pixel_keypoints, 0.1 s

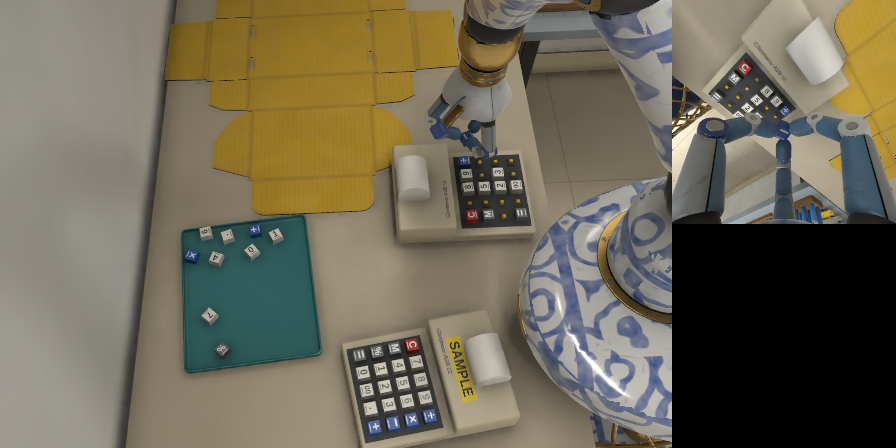R 193 -128 1026, 3 47 88, -37 -82 45, 16, tips 0 -16 132, 14 7 133, -15 8 133. Base. Camera 974, -4 -47 -88

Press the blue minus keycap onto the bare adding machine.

R666295535654378535650361528t500502498i492498496m506497497 B500500500
